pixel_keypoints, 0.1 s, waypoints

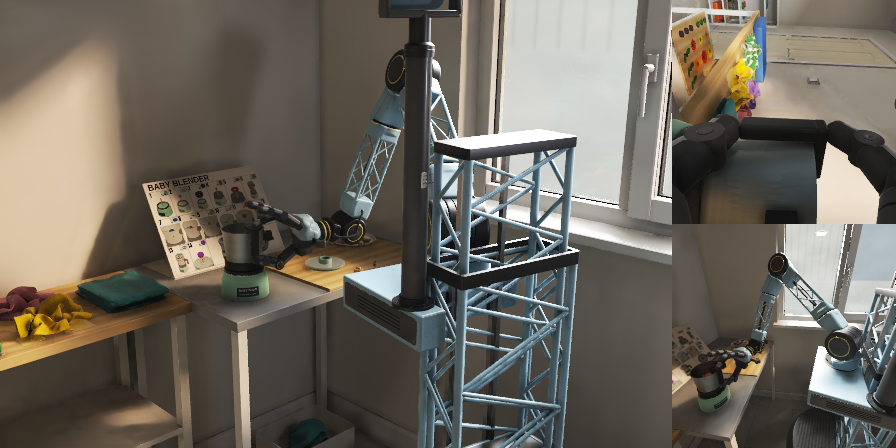R -204 48 2103, -85 14 -51, 0 -96 -26, 69, tips 0 -48 176, 30 95 176, 0 44 178, -30 97 176. Base. Camera 776, 0 -96 -27

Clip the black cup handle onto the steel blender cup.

R462515500424545499423505501t500506499i500501499m500490499r500500500 B500500500
